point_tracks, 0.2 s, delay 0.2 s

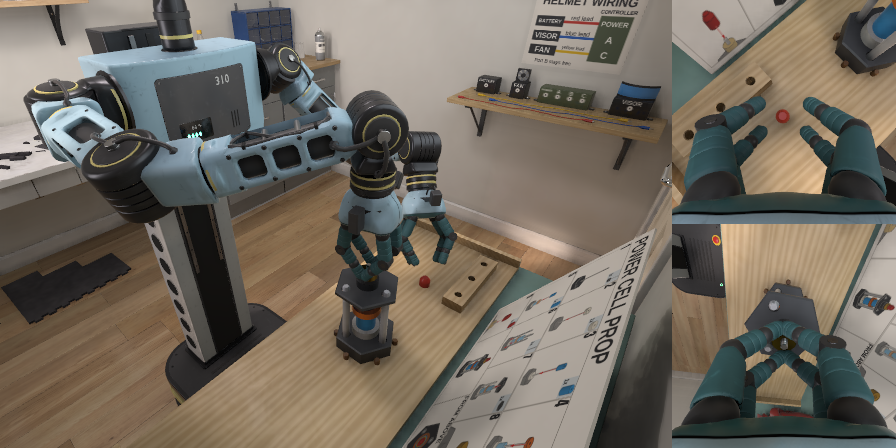R 50 63 571, 1 83 56, 86 28 -44, 0, tips 19 -6 130, 19 3 131, -19 4 130, -19 -3 130. L 181 67 750, 6 100 -2, -100 6 -6, 38, tips 19 27 131, 19 -27 131, -19 -27 131, -19 27 131. Base. Camera 553, -1 -83 -56
0: (370.8, 196.2, 0.505)
1: (361.8, 262.4, 0.576)
2: (373.5, 266.7, 0.567)
3: (0.019, -0.006, 0.130)
4: (0.019, 0.003, 0.131)
5: (-0.019, 0.004, 0.130)
6: (-0.019, -0.003, 0.130)
10: (421.2, 196.6, 0.752)
11: (410.8, 257.2, 0.748)
12: (439.1, 255.3, 0.752)
13: (0.019, 0.027, 0.131)
14: (0.019, -0.027, 0.131)
15: (-0.019, -0.027, 0.131)
16: (-0.019, 0.027, 0.131)
base: (0.000, 0.000, 0.000)

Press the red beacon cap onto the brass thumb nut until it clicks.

0: (371.2, 200.1, 0.507)
1: (363.9, 263.9, 0.581)
2: (371.7, 271.0, 0.567)
3: (0.019, 0.017, 0.116)
4: (0.019, -0.031, 0.105)
5: (-0.019, -0.029, 0.106)
6: (-0.019, 0.029, 0.106)
10: (421.6, 196.9, 0.751)
11: (411.1, 257.5, 0.748)
12: (439.4, 255.7, 0.751)
13: (0.019, 0.028, 0.131)
16: (-0.019, 0.026, 0.131)
